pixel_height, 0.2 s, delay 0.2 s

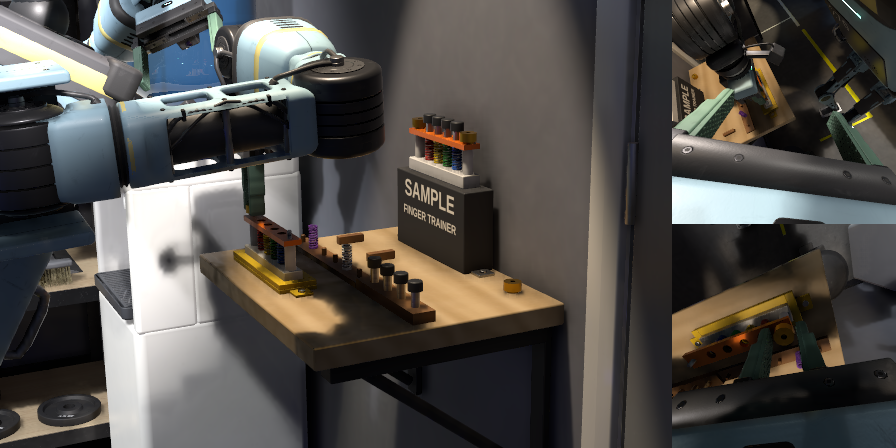R -120 360 1490, 0 100 0, -27 0 96, 29. L -228 183 1614, 14 61 -78, -91 38 14, 110. Camera 443, -1 25 97, 100 2 0

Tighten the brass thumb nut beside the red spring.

R253203082500396501500 L179064260
